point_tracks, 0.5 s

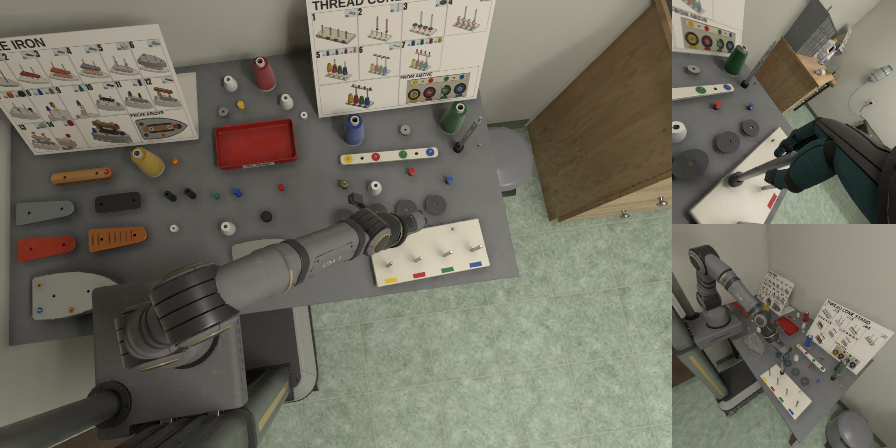R 144 8 945, -2 21 98, 95 -31 9, 18, tips 13 24 105, 18 54 105, 3 55 105. Base. Camera 1095, 0 -20 -98
0: (414.1, 213.9, 0.828)
1: (394.6, 229.7, 0.943)
2: (411.3, 224.2, 0.947)
3: (0.013, 0.024, 0.105)
4: (0.018, 0.054, 0.105)
5: (0.003, 0.055, 0.105)
base: (0.000, 0.000, 0.000)

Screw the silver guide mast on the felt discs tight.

0: (414.6, 214.6, 0.823)
1: (403.1, 235.5, 0.937)
2: (405.4, 218.1, 0.944)
4: (0.018, 0.053, 0.105)
5: (0.003, 0.054, 0.105)
